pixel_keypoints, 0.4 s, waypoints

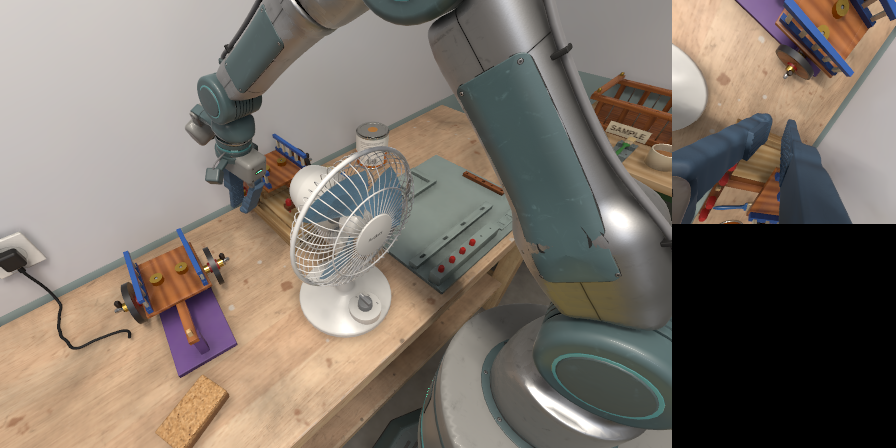R -209 -50 718, -16 63 76, -80 -53 27, 17. Base. Camera 658, -4 -71 -70

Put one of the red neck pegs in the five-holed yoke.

R451333500454415494437410474 B500500500
